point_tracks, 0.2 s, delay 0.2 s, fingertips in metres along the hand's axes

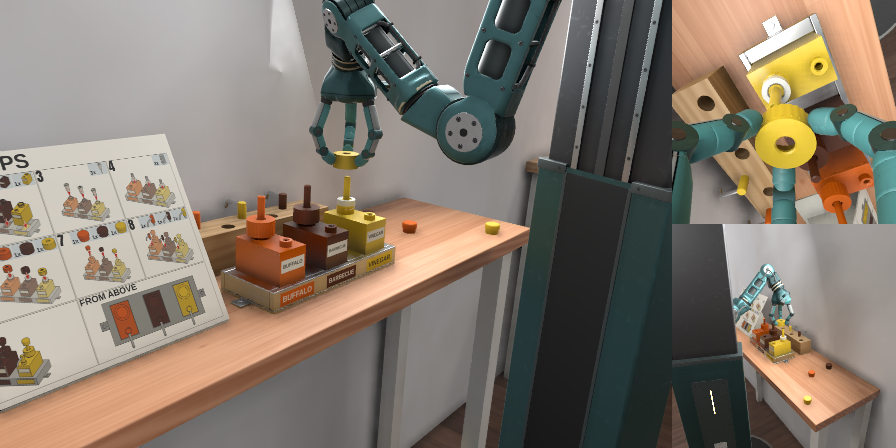R 17 -117 1059, -5 96 29, -13 28 -95, 38, tips 0 -26 152, 25 14 152, -23 14 152. Base. Camera 397, 4 -95 -30
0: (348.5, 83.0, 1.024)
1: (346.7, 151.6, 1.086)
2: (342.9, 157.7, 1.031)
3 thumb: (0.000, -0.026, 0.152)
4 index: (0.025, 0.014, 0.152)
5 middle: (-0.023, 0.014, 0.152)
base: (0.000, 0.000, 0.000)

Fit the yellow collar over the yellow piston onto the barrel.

0: (349.3, 92.1, 1.036)
1: (347.3, 159.9, 1.093)
2: (344.1, 165.0, 1.052)
3 thumb: (0.000, -0.018, 0.149)
4 index: (0.014, 0.008, 0.148)
5 middle: (-0.014, 0.008, 0.148)
base: (0.000, 0.000, 0.001)
